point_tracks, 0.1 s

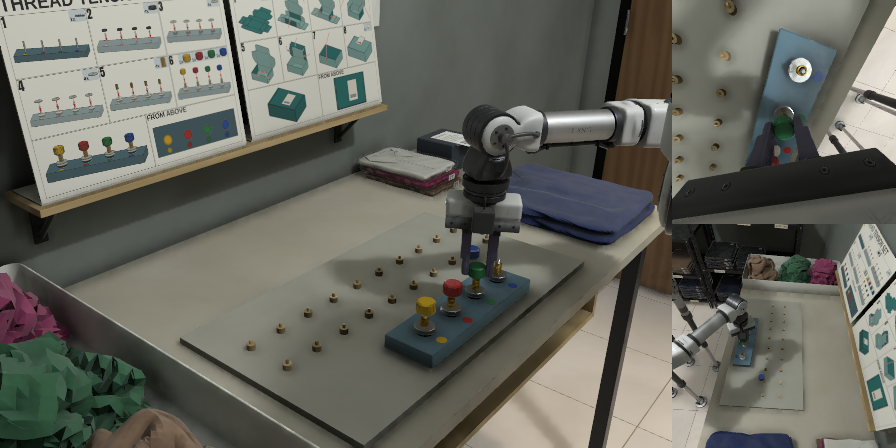R 224 68 1103, 0 91 41, 99 7 -16, 26. Base. Camera 597, 0 -92 -40
0: (483.2, 195.5, 1.054)
1: (461.6, 264.6, 1.106)
2: (491.4, 267.0, 1.099)
base: (0.000, 0.000, 0.000)

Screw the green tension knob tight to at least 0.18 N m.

0: (484.0, 195.7, 1.053)
1: (466.4, 262.3, 1.113)
2: (486.8, 269.4, 1.092)
